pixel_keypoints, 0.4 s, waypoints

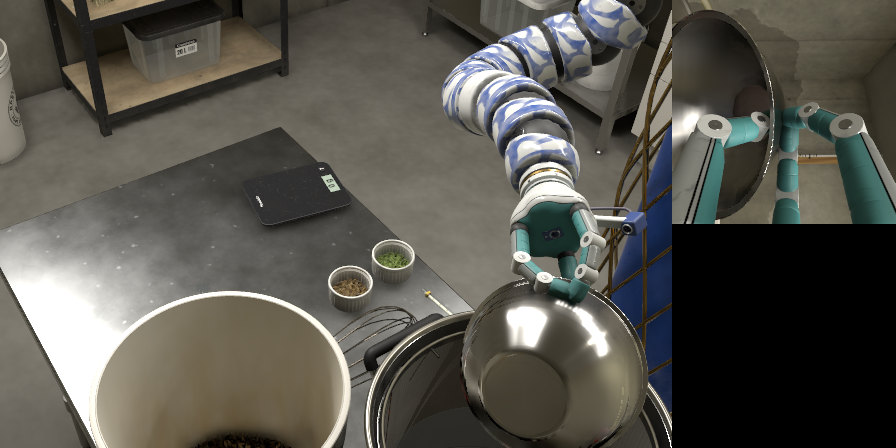R 228 71 808, -7 67 -74, -48 -67 -56, 0, tips 0 -10 143, 9 0 142, 1 4 138. Camera 1233, 3 -74 -67

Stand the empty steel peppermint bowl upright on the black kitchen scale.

R699512553734606535728564532t500521487i475490481m516486486
